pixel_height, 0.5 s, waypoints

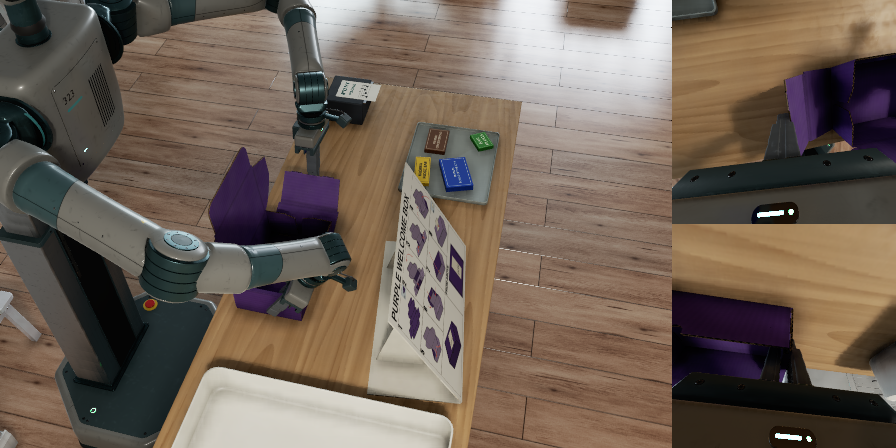R -191 1316 973, -51 85 15, -27 0 -96, 11. L -109 1269 1328, -3 99 -12, -28 -13 -95, 0. Base. Camera 1345, -3 73 68, 100 4 0

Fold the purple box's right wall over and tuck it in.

R274306029500500500499 L310177098483500505500 B500500499
